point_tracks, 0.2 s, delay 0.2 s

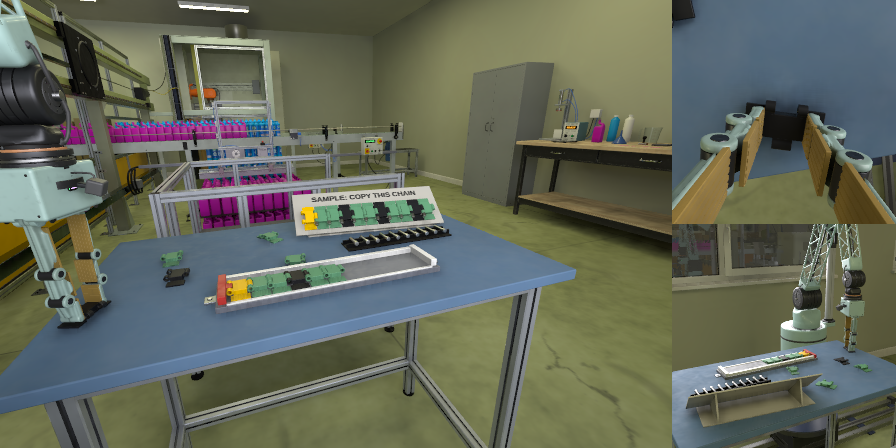R -453 136 561, 2 95 31, -1 31 -95, 41. Camera 324, -3 -95 -31
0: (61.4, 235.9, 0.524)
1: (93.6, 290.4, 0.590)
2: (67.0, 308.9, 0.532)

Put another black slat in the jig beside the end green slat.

0: (71.7, 210.3, 0.517)
1: (103.1, 269.5, 0.578)
2: (78.1, 282.9, 0.531)
